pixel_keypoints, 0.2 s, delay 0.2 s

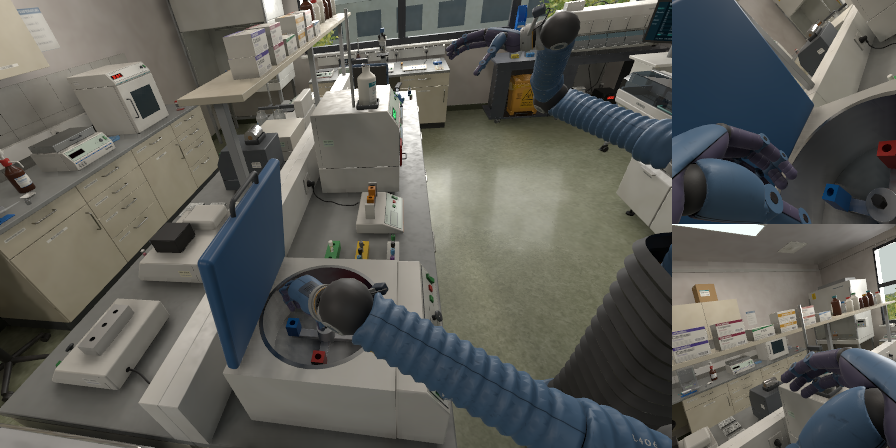R 367 -470 932, -82 53 21, -33 -75 58, 116, tips 15 -27 139, 23 111 142, 6 111 142, -11 111 137. L -55 199 720, -8 65 76, 65 61 -45, 56, tips 15 -6 144, 23 -77 142, 6 -77 142, -10 -78 138. Camera 1769, -12 -80 -59

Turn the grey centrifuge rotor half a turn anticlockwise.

R664215500639272500613240500 L463612551470661555452627544t500500500i500500500m500500500
